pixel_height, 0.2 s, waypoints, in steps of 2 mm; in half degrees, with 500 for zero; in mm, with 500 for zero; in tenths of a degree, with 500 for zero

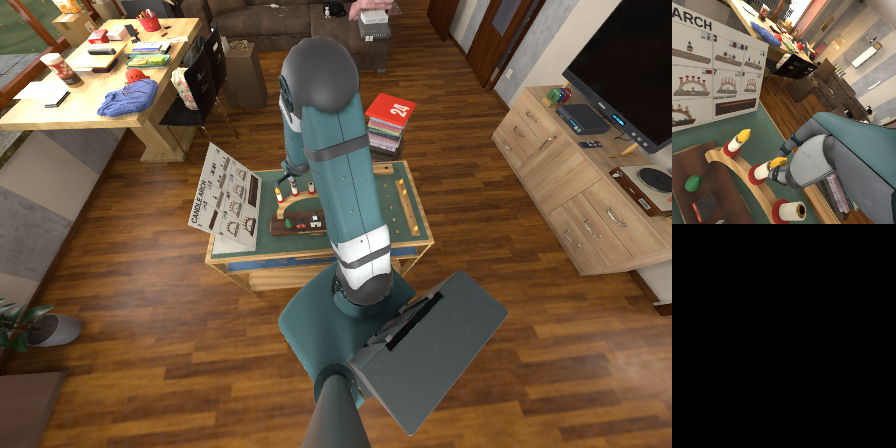R -166 671 566, 0 100 0, -44 0 90, 4, tips 14 33 125, 18 59 126, 6 45 70. Base. Camera 1709, 0 87 50, 100 0 0

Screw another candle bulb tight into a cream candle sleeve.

R292182519500500500496t504508497i499493498m500500500 B500500500
